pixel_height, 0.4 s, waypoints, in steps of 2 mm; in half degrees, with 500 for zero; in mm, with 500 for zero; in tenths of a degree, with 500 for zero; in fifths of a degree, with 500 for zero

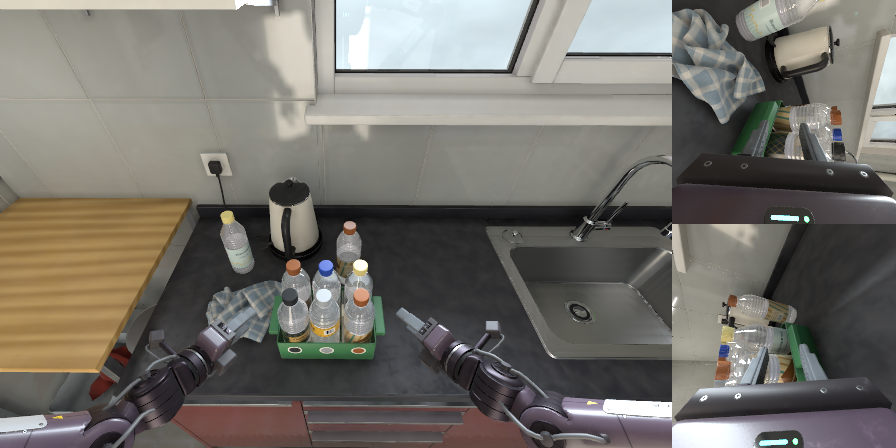R 157 603 326, -47 41 79, 53 84 -12, 44. L -196 601 325, 42 37 83, 43 -88 17, 44. Base. Head 0 44. Camera 1531, 0 69 72, 100 0 0

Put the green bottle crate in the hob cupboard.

R402334441517522549500 L255340437523485454500 B500500500 E500500
